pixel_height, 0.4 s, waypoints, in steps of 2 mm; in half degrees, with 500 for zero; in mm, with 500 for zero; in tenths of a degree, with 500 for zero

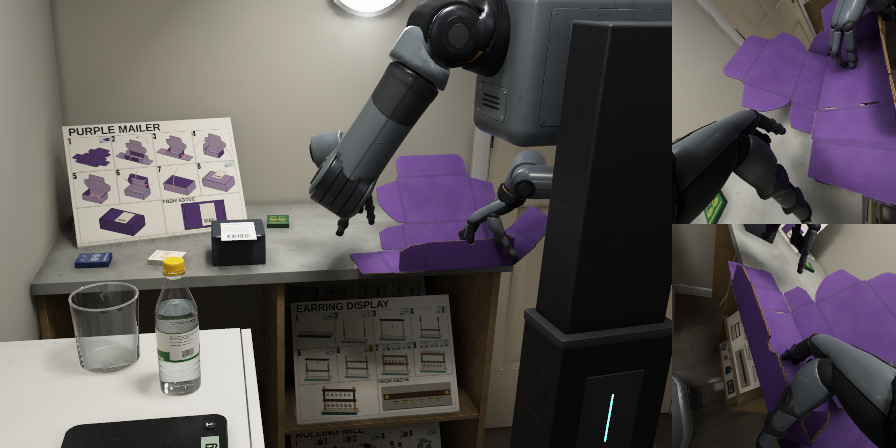R 361 580 1501, 13 99 -9, -77 16 62, 96, tips 16 -18 118, 29 102 125, 6 107 124, -18 107 121. L 54 531 1543, -5 100 2, -57 -1 -82, 70, tips 17 13 122, 29 -105 124, 6 -44 75, -13 -40 67. Base. Camera 1457, 1 33 95, 100 -2 0

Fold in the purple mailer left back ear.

R487257433495499496500t500501501i500504499m500494503r500500500 L365231448491500507499t500500500i500499500m500500500r500500500 B500500500
